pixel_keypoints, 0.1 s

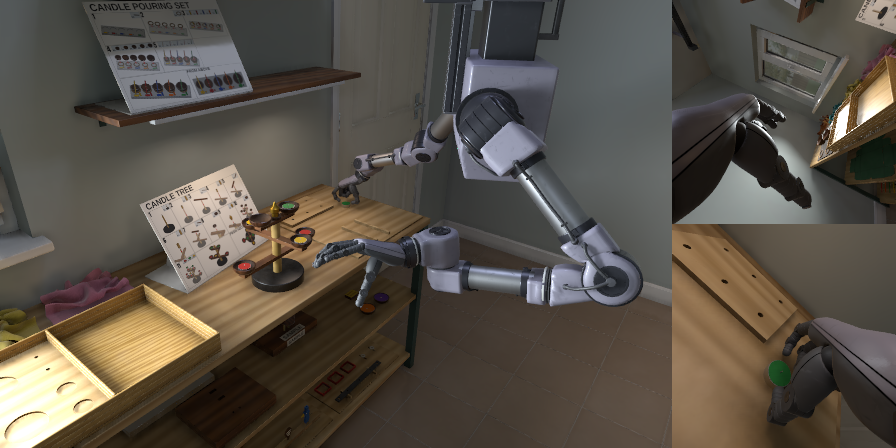R 43 -89 2062, -4 89 45, -87 -25 42, 29, tips 15 16 108, 24 76 110, 5 43 74, -11 40 66, -27 38 59. L 7 118 989, -67 73 -13, 73 68 5, 96, tips 15 12 123, 26 -105 124, 5 -106 125, -16 -106 122, -40 -102 103. Base. Camera 851, 1 -90 -44

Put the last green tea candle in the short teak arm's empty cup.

R510430501513470503505467500t500500500i500500500m500500500r500500500l500500500 L541520500t500500500i500500500m500500500
